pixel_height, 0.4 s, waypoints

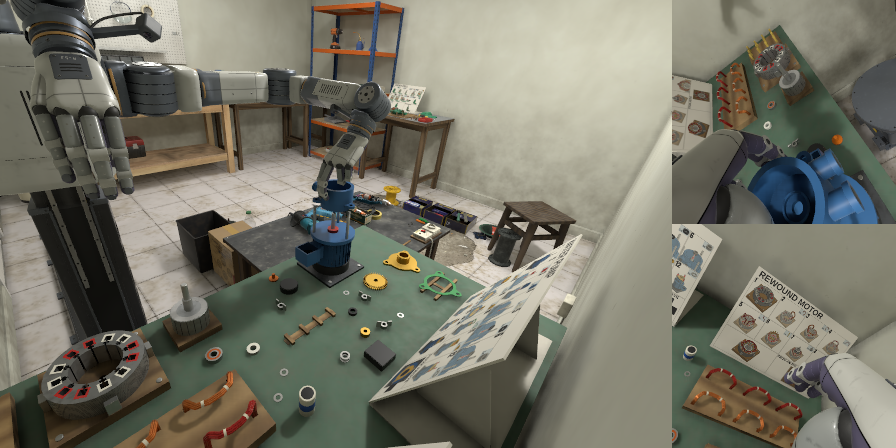R -280 150 389, 0 100 0, 59 0 -81, 96, tips 15 -12 123, 21 106 124, 4 106 125, -13 107 122, -28 104 102. L 20 293 731, 3 100 9, 65 -8 75, 77, tips 15 -2 125, 24 -93 126, 6 -94 125, -10 -42 56, -22 -42 51. Base. Camera 537, 3 48 88, 100 -6 0

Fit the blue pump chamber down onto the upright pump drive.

R114170388500498500500r500500500 L335193228500500500486t504454493i497525499m500524497r500500500l500500500 B500500500
